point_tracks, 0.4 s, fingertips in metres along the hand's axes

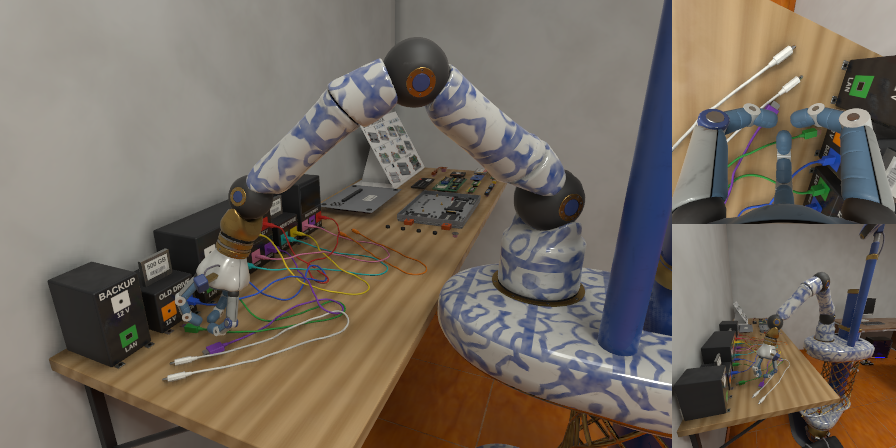R -233 183 799, -36 91 21, -70 -41 59, 18, tips 0 -17 133, 15 8 132, -15 8 132. Base. Camera 494, -4 -94 -34
0: (225.8, 265.6, 0.774)
1: (210.6, 330.9, 0.788)
2: (199.6, 319.4, 0.810)
3 thumb: (0.000, -0.017, 0.133)
4 index: (0.015, 0.008, 0.132)
5 middle: (-0.015, 0.008, 0.132)
base: (0.000, 0.000, 0.000)

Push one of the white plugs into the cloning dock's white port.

0: (223.9, 274.1, 0.772)
1: (208.7, 340.0, 0.784)
2: (197.0, 328.4, 0.806)
4 index: (0.015, 0.009, 0.132)
5 middle: (-0.014, 0.008, 0.132)
